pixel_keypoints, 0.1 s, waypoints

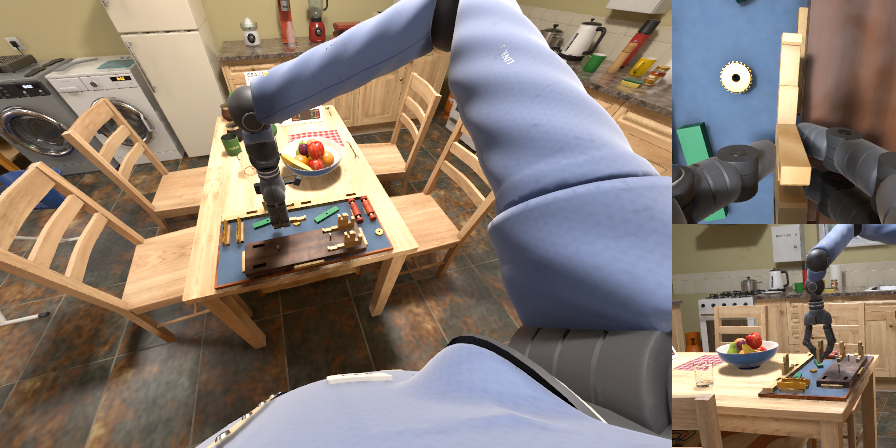R -183 -17 752, 1 67 74, 25 72 -65, 6, tips 0 -15 176, 15 14 178, -15 14 178. Base. Camera 670, 0 -65 -76

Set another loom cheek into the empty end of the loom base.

R425467448436507449435512457t500518491i500486494m500486494 B500500500
